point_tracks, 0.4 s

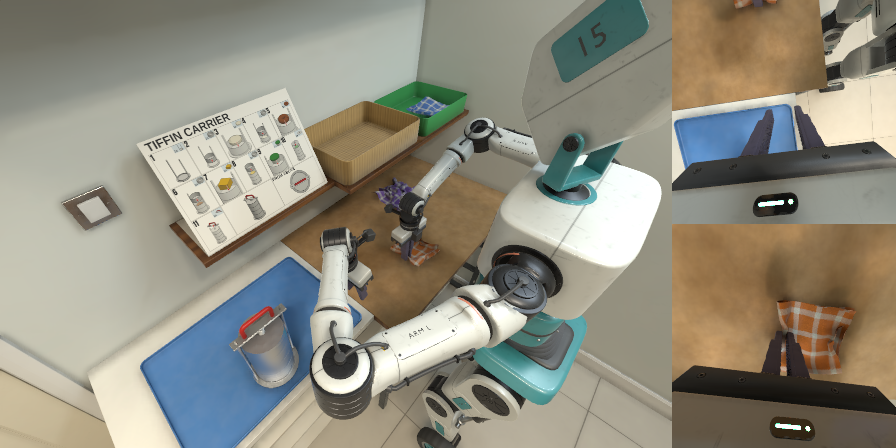R 263 117 1149, 10 69 71, 76 -52 40, 9. L 60 189 882, 22 58 79, 71 46 -54, 40. Base. Camera 900, -5 -73 -69
0: (407.5, 232.7, 1.063)
1: (402.6, 256.4, 1.143)
2: (407.7, 252.1, 1.155)
10: (347.8, 269.8, 0.787)
11: (363.6, 295.0, 0.866)
12: (348.2, 283.1, 0.898)
base: (0.000, 0.000, 0.000)

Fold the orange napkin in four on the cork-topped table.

0: (408.5, 232.6, 1.068)
1: (403.9, 255.9, 1.148)
2: (408.6, 252.0, 1.159)
10: (347.8, 269.6, 0.788)
11: (363.6, 294.9, 0.866)
12: (348.1, 283.0, 0.898)
